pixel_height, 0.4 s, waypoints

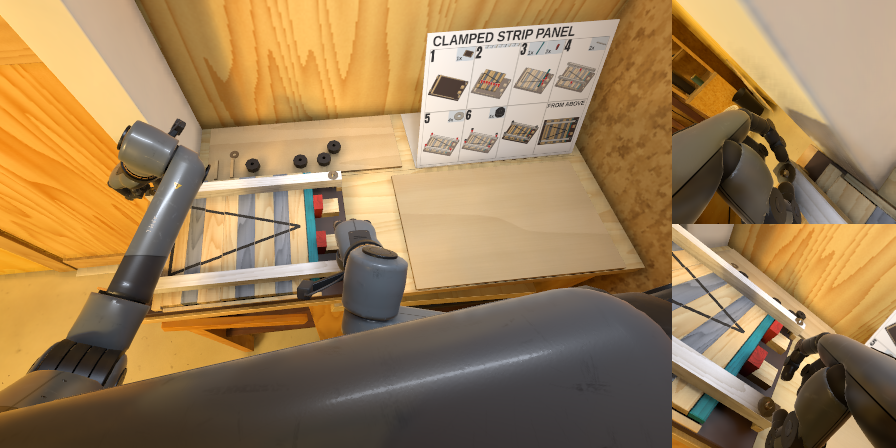R 20 574 220, -1 100 0, -8 0 100, 19, tips 17 22 108, 26 71 109, 6 43 74, -13 40 66. L -408 607 386, 0 100 0, 98 0 -20, 12, tips 17 -25 108, 25 -64 109, 6 -44 66, -13 -41 59. Base. Head -12 63. Camera 679, 0 89 45, 100 0 0

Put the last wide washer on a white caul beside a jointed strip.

R346256105500500500501t500500500i499499500m500500500r500500500 L150186096500501500507t500504500i500493500m500500506r500501505 B500500500 E499499
